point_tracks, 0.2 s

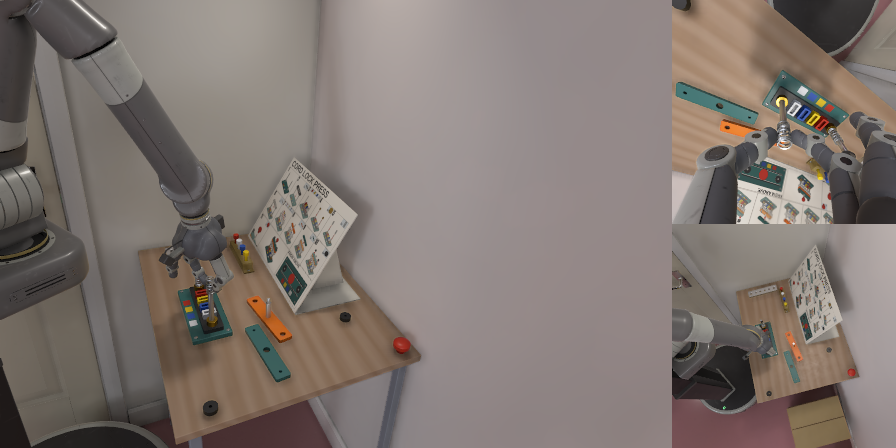R -293 131 1012, -2 78 62, -83 -36 43, 15, tips 0 -20 175, 30 94 176, 0 18 177, -30 94 177. Base. Camera 1543, 9 -88 -46
0: (200.0, 240.3, 0.937)
1: (214.3, 282.6, 1.005)
2: (203.7, 276.2, 1.020)
3: (0.000, -0.020, 0.175)
4: (0.030, 0.094, 0.176)
5: (0.000, 0.018, 0.177)
6: (-0.030, 0.094, 0.177)
base: (0.000, 0.000, 0.000)

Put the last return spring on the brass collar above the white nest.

0: (200.4, 246.3, 0.944)
1: (212.3, 286.5, 1.015)
2: (206.2, 282.9, 1.023)
3: (0.000, -0.012, 0.172)
5: (0.000, 0.005, 0.172)
